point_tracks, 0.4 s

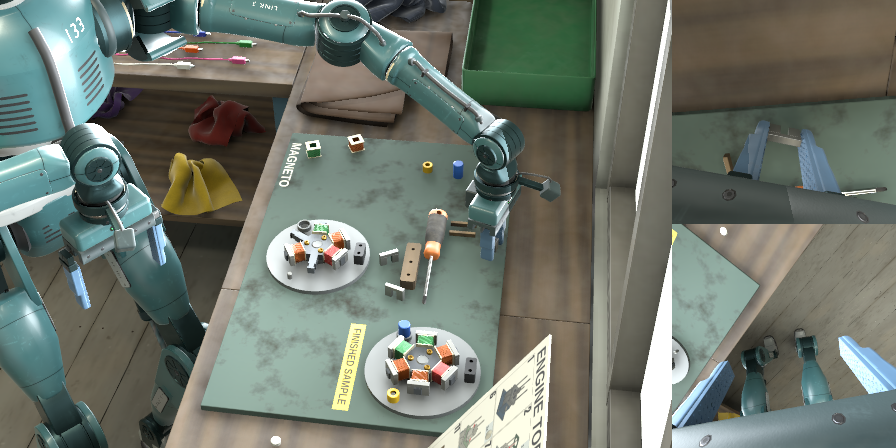R -289 70 1504, 5 74 67, -76 47 -46, 110. L 255 34 1825, 5 74 67, -47 61 -64, 31. Base. Camera 1301, -5 -74 -67
0: (103.1, 208.1, 1.424)
1: (160.0, 252.0, 1.534)
2: (78.3, 299.1, 1.475)
10: (494.9, 188.0, 1.744)
11: (485.3, 253.8, 1.809)
12: (497.3, 234.1, 1.841)
base: (0.000, 0.000, 0.000)

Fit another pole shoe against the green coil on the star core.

0: (103.0, 207.9, 1.424)
1: (159.9, 251.8, 1.534)
2: (78.1, 298.9, 1.475)
10: (456.1, 165.8, 1.732)
11: (450.4, 226.0, 1.808)
12: (458.5, 219.8, 1.818)
